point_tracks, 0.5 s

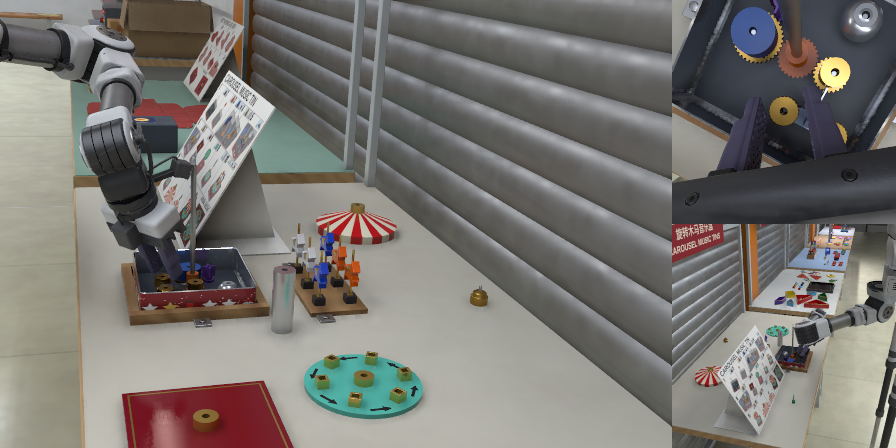R -258 65 1206, 19 75 64, 83 23 -51, 31. Base. Camera 509, 7 -95 -31
0: (136.0, 205.3, 1.130)
1: (151.4, 261.7, 1.219)
2: (176.0, 270.4, 1.193)
base: (0.000, 0.000, 0.000)

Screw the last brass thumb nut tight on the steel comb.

0: (172.8, 208.9, 1.127)
1: (145.7, 267.6, 1.195)
2: (179.5, 264.2, 1.217)
